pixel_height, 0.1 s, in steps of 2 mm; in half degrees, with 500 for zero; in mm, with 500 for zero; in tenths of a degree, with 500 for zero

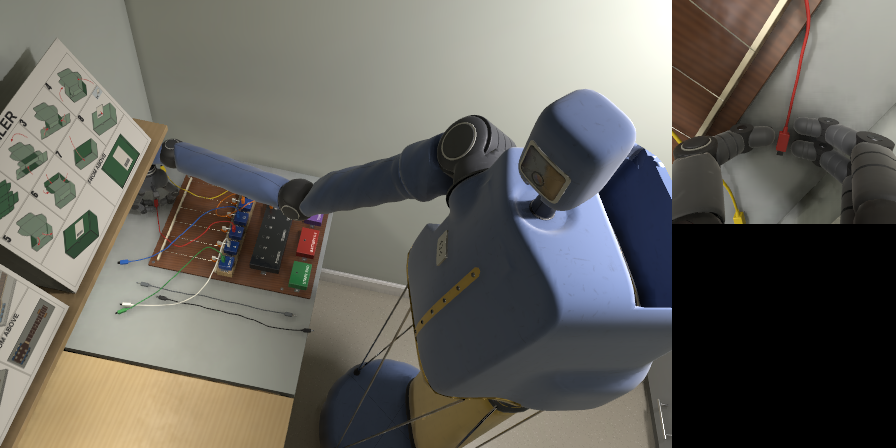R -426 1554 1047, 2 100 -6, -92 0 -40, 20, tips 0 -22 158, 15 21 160, -15 20 160. Base. Camera 1557, 10 83 55, 99 -12 0

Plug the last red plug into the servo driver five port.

R156205001500500500498t500502500i500498500m500498501 B500500500
